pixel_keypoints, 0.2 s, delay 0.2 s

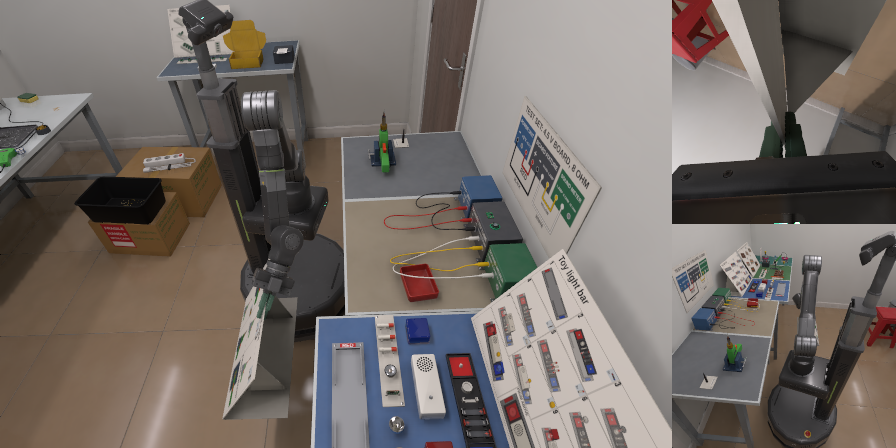R -210 257 1087, -31 95 -5, 90 31 31, 3. Base. Camera 1699, -6 -73 -68

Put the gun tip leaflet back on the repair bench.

R432536418414600416420602414 B500500500
